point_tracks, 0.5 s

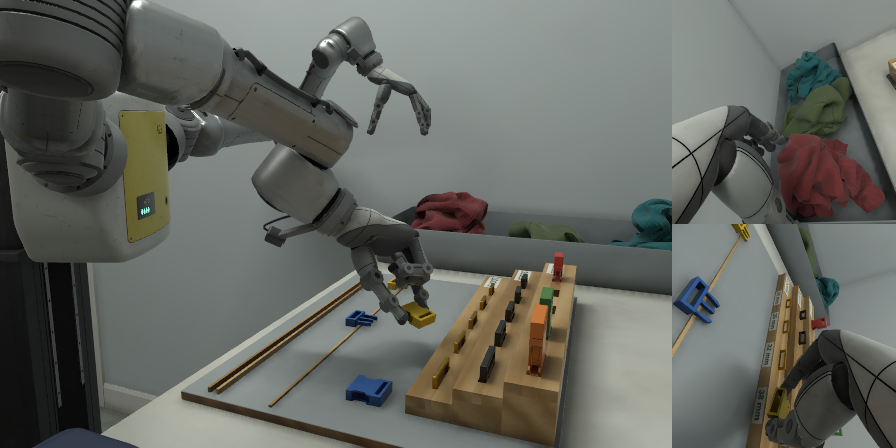R 99 110 731, 42 88 -22, 73 -18 66, 16, tips 15 26 134, 16 70 135, 7 47 73, -11 43 65. L 142 -219 1290, 0 98 19, -100 0 3, 104, tips 9 10 133, 25 -112 135, 6 -113 135, -11 -113 131. Base. Camera 329, 0 -98 -19
0: (370.5, 225.9, 0.758)
1: (401.4, 310.6, 0.720)
2: (418.8, 302.9, 0.743)
3: (0.015, 0.026, 0.134)
4: (0.016, 0.070, 0.135)
5: (0.007, 0.047, 0.073)
6: (-0.011, 0.043, 0.065)
10: (397.6, 74.5, 1.266)
11: (369.7, 128.2, 1.292)
12: (423.5, 128.2, 1.288)
13: (0.009, 0.010, 0.133)
14: (0.025, -0.112, 0.135)
15: (0.006, -0.113, 0.135)
16: (-0.011, -0.113, 0.131)
base: (0.000, 0.000, 0.000)

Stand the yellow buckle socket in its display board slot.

0: (449.0, 181.9, 0.753)
1: (444.9, 271.3, 0.749)
2: (460.3, 270.8, 0.748)
3: (0.016, 0.047, 0.129)
4: (0.020, 0.050, 0.129)
5: (0.007, 0.048, 0.069)
6: (-0.011, 0.045, 0.061)
10: (397.7, 74.6, 1.267)
11: (369.8, 128.2, 1.292)
12: (423.5, 128.2, 1.288)
